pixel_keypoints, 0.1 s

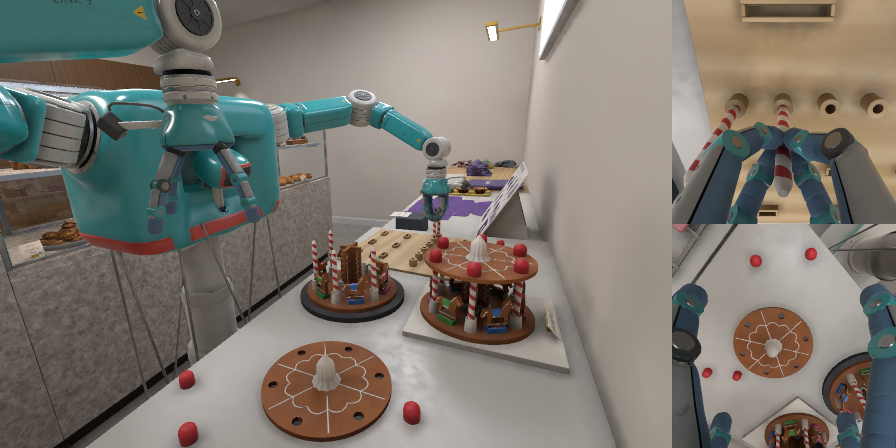R -163 -18 423, 5 96 26, 46 -25 85, 126, tips 0 -73 123, 72 0 123, 0 72 123, -72 0 123. L 314 -21 1052, 5 96 26, 22 25 -94, 4, tips 0 9 123, 9 0 123, 0 -9 123, -8 0 123. Base. Camera 1224, -5 -96 -27

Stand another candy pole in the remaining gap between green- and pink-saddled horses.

R357330500 L598420491599479495596477487t500488493i480500487m500520488r519500488 B500500500
